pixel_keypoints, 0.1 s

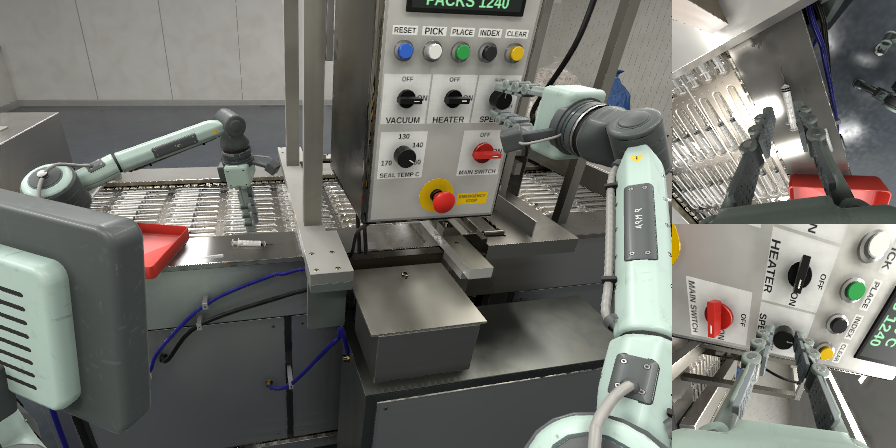R 264 -191 626, -20 -46 87, 1 -89 -46, 28. L -206 -9 978, 7 83 55, 2 55 -84, 27. Camera 1446, 4 -89 -46

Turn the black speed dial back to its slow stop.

R719341498664346505672282492 L409438508
